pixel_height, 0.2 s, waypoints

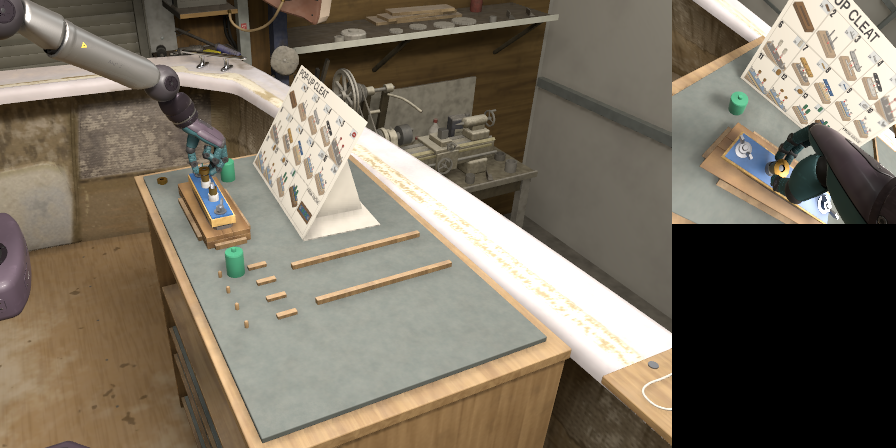R -310 671 1354, -17 98 -7, 89 19 42, 19, tips 16 29 125, 24 62 125, 6 64 125, -10 42 56, -22 42 51. Base. Camera 792, 0 52 85, 100 0 0

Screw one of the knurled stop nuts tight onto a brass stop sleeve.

R203168121498575499485t501513496i499495499m500494498r500500500l500500500 B500500500
